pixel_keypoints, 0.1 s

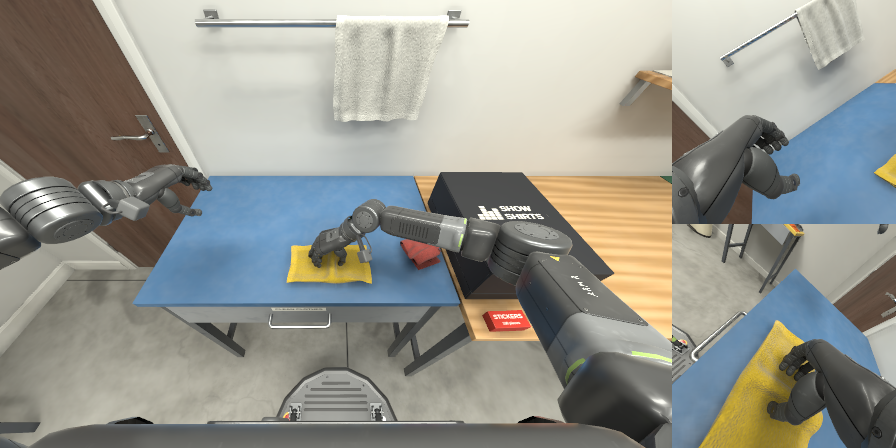R -22 118 683, 0 66 75, -100 0 -1, 48, tips 14 12 124, 21 76 125, 4 75 125, -12 73 122, -27 71 109. L -311 -58 514, 24 30 92, -15 95 -27, 46, tips 15 -16 125, 21 -77 126, 4 -78 126, -12 -78 122, -28 -80 110. Base. Head 0 48. Camera 773, 0 -66 -75

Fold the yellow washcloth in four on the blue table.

R491522504502557503483557503t501506500i500495500m500496500r500495500l500495500 L312421501360483499370440502t500500500i500500500r500500500l500500500 B500500500
